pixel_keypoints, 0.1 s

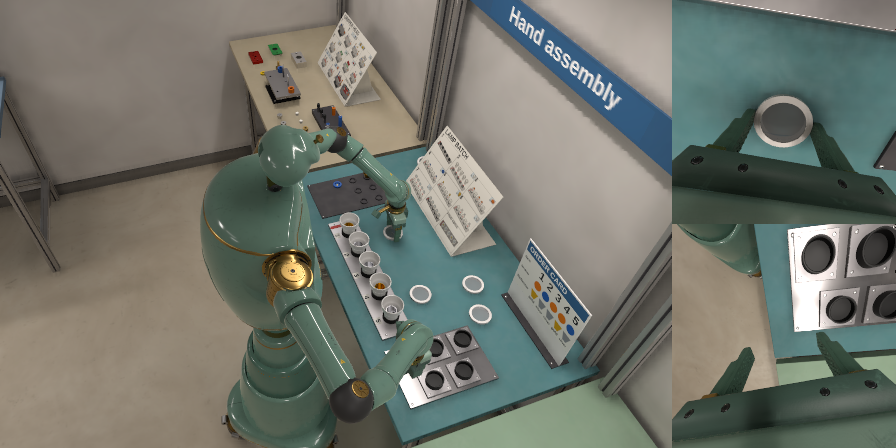R 192 426 1509, -2 68 73, 89 -32 33, 85. L 218 26 2066, -1 68 74, -24 -71 66, 76. Base. Camera 1547, 2 -68 -73

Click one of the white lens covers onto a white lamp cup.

R573694500 L558476500552496498560520502 B500500500
